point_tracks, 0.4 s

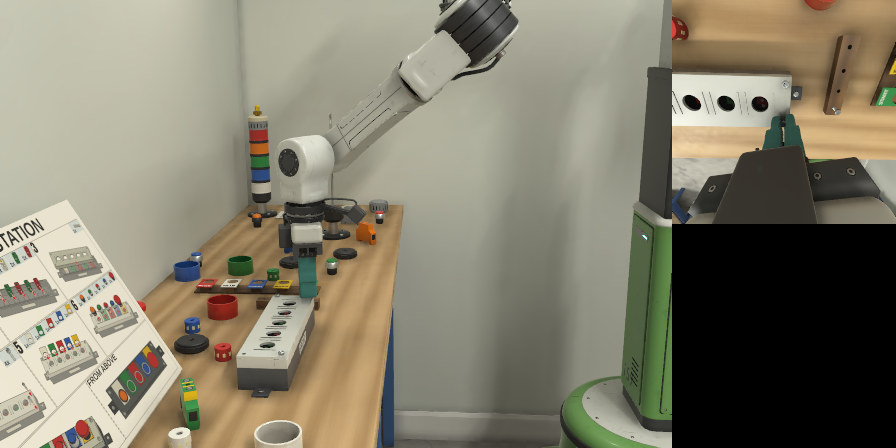R -48 111 1223, 2 97 24, -9 -23 97, 8. Base. Camera 459, -3 -97 -23
0: (304.5, 219.9, 1.194)
1: (307.3, 290.5, 1.209)
2: (306.4, 285.3, 1.236)
base: (0.000, 0.000, 0.000)

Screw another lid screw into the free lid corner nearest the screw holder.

0: (304.3, 220.2, 1.194)
1: (302.1, 292.0, 1.203)
2: (311.3, 284.2, 1.242)
